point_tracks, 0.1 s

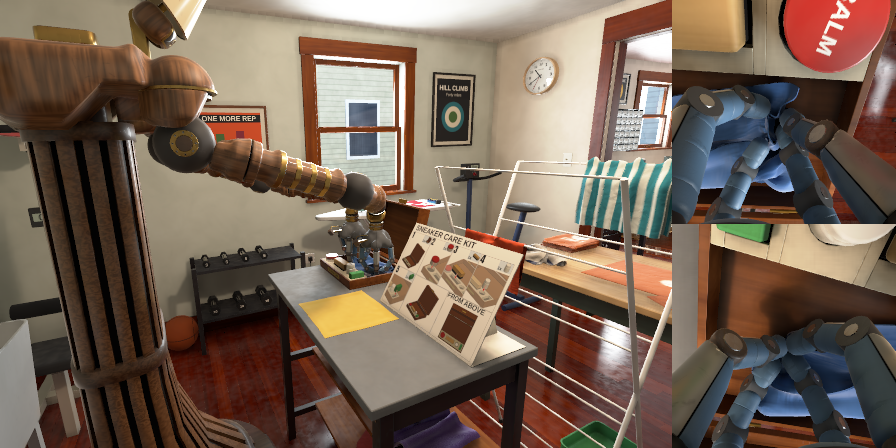R 168 195 1446, 3 97 22, 11 -22 97, 0, tips 0 -8 176, 17 0 172, -1 12 176, -18 1 173. L 78 161 1590, 3 97 23, -95 -4 30, 23, tips 0 8 182, 31 0 178, 0 -35 178, -7 -5 182. Base. Camera 539, -3 -97 -22
0: (375.2, 242.1, 1.419)
1: (375.4, 270.8, 1.436)
2: (375.4, 269.1, 1.455)
3: (0.000, -0.008, 0.176)
4: (0.017, 0.000, 0.172)
5: (-0.001, 0.012, 0.176)
6: (-0.018, 0.001, 0.173)
10: (351.5, 232.9, 1.563)
11: (347.5, 258.0, 1.596)
12: (356.7, 258.6, 1.583)
13: (0.000, 0.008, 0.182)
14: (0.031, 0.000, 0.178)
15: (0.000, -0.035, 0.178)
16: (-0.007, -0.005, 0.182)
base: (0.000, 0.000, 0.000)

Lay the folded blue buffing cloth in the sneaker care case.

0: (375.3, 242.2, 1.420)
1: (375.5, 270.9, 1.436)
2: (375.5, 269.2, 1.456)
3: (0.000, -0.001, 0.172)
4: (0.016, 0.000, 0.171)
5: (0.000, -0.001, 0.169)
6: (-0.013, 0.000, 0.170)
10: (351.7, 234.1, 1.563)
11: (350.2, 259.4, 1.593)
12: (354.5, 259.7, 1.587)
13: (0.000, -0.009, 0.170)
14: (0.014, 0.000, 0.170)
15: (0.000, -0.018, 0.171)
16: (0.019, 0.000, 0.167)
